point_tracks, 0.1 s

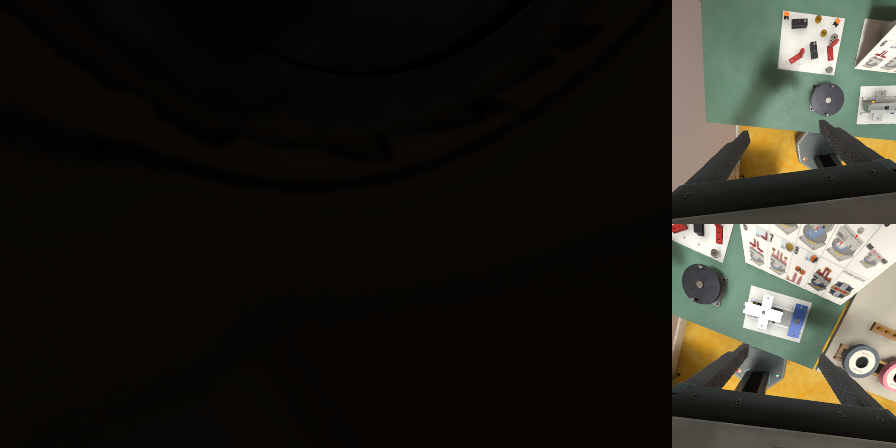R -60 29 341, 3 84 55, 54 45 -71, 128. L -229 -267 747, 3 84 55, 54 45 -71, 128. Base. Camera 519, -3 -84 -55
0: (252.8, 130.0, 0.275)
1: (244.6, 219.1, 0.393)
2: (310.3, 300.1, 0.288)
10: (213.0, 30.4, 0.681)
11: (237.7, 102.8, 0.694)
12: (214.8, 89.0, 0.800)
base: (0.000, 0.000, 0.000)

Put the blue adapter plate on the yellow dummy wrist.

0: (252.4, 129.7, 0.276)
1: (244.3, 218.7, 0.394)
2: (309.7, 299.3, 0.289)
10: (213.2, 30.7, 0.682)
11: (237.8, 103.0, 0.695)
12: (215.0, 89.2, 0.801)
base: (0.001, 0.026, -0.046)
